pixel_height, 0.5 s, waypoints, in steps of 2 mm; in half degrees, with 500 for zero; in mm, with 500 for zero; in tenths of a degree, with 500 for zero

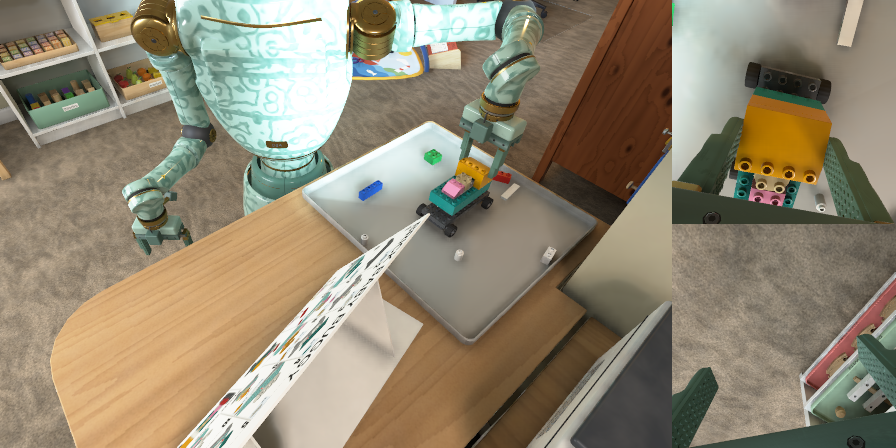R -451 881 695, 0 100 0, 100 0 -2, 110. L 307 541 666, 0 100 -1, 65 -1 -76, 62. Base. Camera 1440, 1 74 67, 100 -1 0

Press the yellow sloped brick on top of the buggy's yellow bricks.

R169250279500500500500 L477164447500500500489 B500500500
